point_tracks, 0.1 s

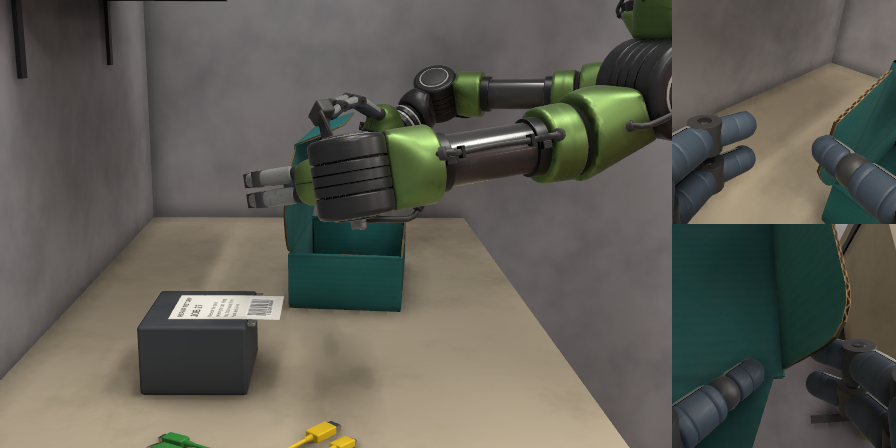R -11 -148 1266, -77 2 -64, 17 -96 -24, 25, tips 0 -21 145, 12 23 147, -12 20 146. L -70 -44 968, -62 4 78, 77 -15 62, 33, tips 0 25 145, 12 -25 146, -12 -24 147. Base. Camera 363, 0 -97 -23
0: (384.5, 131.0, 1.343)
1: (325.8, 141.5, 1.271)
2: (330.7, 113.0, 1.261)
3: (0.000, -0.021, 0.145)
4: (0.012, 0.023, 0.147)
5: (-0.012, 0.020, 0.146)
10: (339.0, 177.3, 0.874)
11: (293.5, 183.4, 0.984)
12: (257.1, 188.6, 0.951)
13: (0.000, 0.025, 0.145)
14: (0.012, -0.025, 0.146)
15: (-0.012, -0.024, 0.147)
base: (0.000, 0.000, 0.000)

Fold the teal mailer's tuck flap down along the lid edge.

0: (388.5, 119.9, 1.376)
1: (332.4, 138.8, 1.307)
2: (332.5, 106.0, 1.298)
3: (0.000, -0.025, 0.145)
4: (0.012, 0.024, 0.147)
5: (-0.012, 0.024, 0.146)
10: (338.8, 177.2, 0.874)
11: (293.4, 183.4, 0.985)
12: (257.0, 188.6, 0.952)
13: (0.000, 0.026, 0.145)
